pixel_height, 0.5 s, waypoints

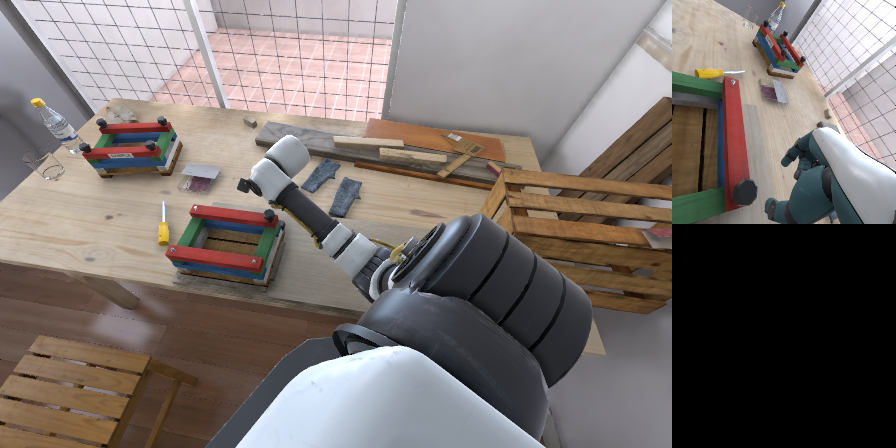R -179 604 533, 0 100 0, -67 0 74, 28, tips 15 18 125, 15 76 126, 6 44 74, -10 40 66, -21 39 59. Base. Head -51 54. Camera 793, 0 81 59, 100 0 0

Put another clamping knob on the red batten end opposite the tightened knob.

R277214086500451500501t500500500i500500500m500500500r500501499l500500500 B500500500
